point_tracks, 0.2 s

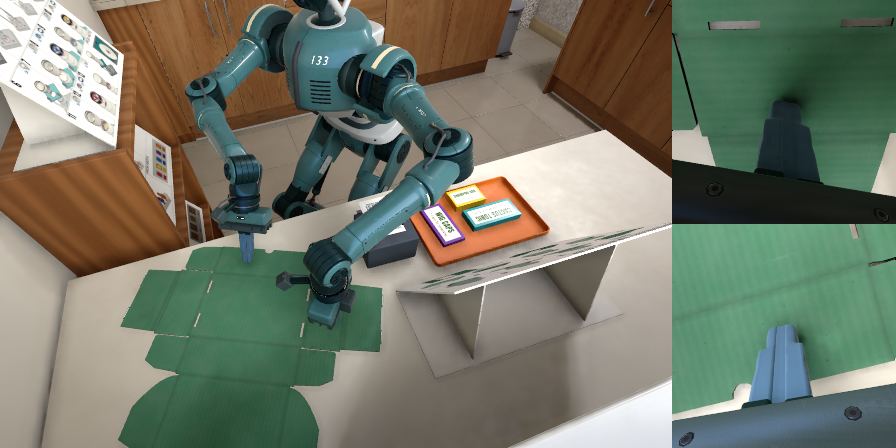R -209 75 850, -5 92 39, -98 -11 14, 0. L -6 192 748, 4 62 78, 35 -74 57, 0. Base. Camera 717, -4 -63 -78
0: (243.8, 207.4, 0.802)
1: (250.6, 255.5, 0.848)
2: (242.6, 254.4, 0.851)
10: (328.9, 287.7, 0.654)
11: (333.8, 311.2, 0.754)
12: (330.3, 319.8, 0.742)
base: (0.000, 0.000, 0.000)

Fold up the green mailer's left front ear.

0: (245.0, 209.7, 0.806)
1: (252.2, 257.2, 0.853)
2: (244.1, 256.2, 0.856)
10: (330.5, 282.1, 0.647)
11: (336.6, 297.5, 0.759)
12: (329.9, 324.2, 0.724)
